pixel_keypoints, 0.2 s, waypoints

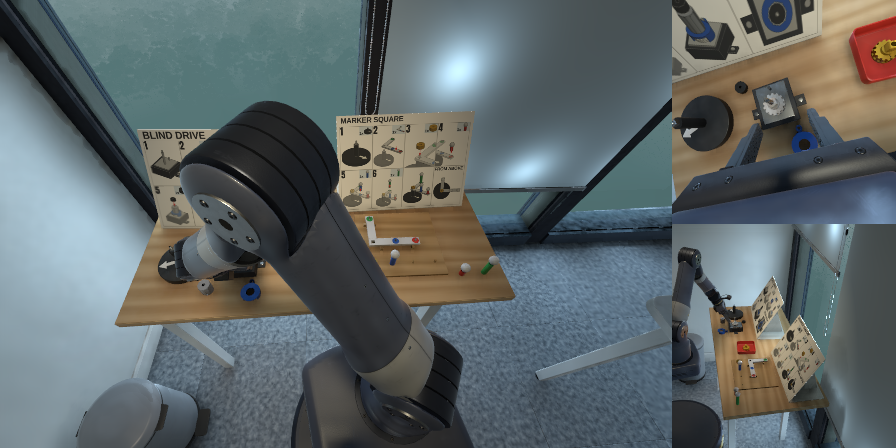R -248 93 709, -3 15 99, 100 -2 4, 67. Head -14 52. Camera 719, 0 -61 -79

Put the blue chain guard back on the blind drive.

R394591514391589510428585513
